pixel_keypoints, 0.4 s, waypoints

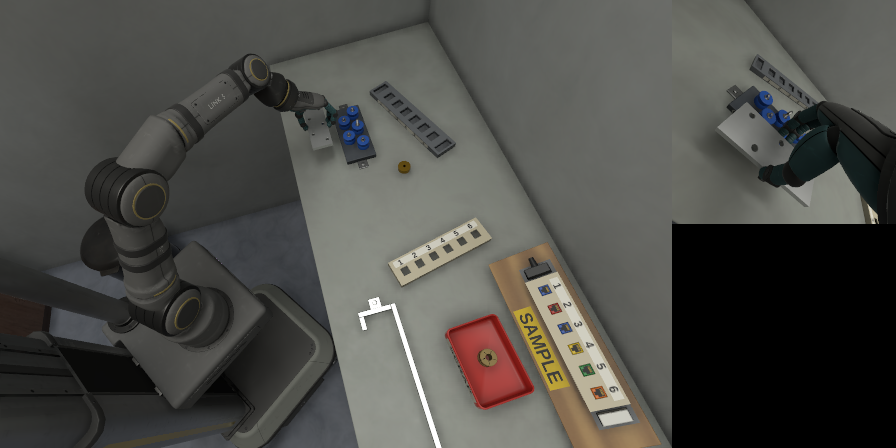R -45 -241 855, 12 43 90, 97 -26 0, 42, tips 13 11 105, 17 65 105, 3 66 105. Base. Camera 1536, -12 -43 -90

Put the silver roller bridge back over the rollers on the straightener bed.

R503277500499341500518333500t502528493i500481496m500489497 B500500500
